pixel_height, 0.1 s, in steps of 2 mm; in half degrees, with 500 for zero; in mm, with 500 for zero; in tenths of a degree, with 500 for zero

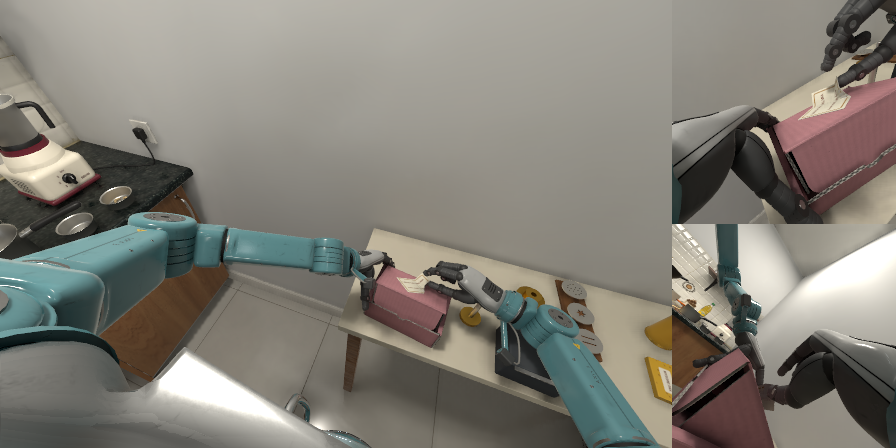R 215 522 322, -65 56 51, -45 -83 34, 10, tips 15 28 125, 15 63 125, 7 43 74. L 112 603 356, 33 92 -21, -52 0 -85, 96, tips 16 30 113, 22 -112 121, 5 -108 124. Base. Camera 1469, 0 73 69, 100 0 0

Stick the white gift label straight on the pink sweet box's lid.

R433277476499489498501t500500500i501500500m499500500 L379284432500500500500t498499500i500505502m500504501 B500500500
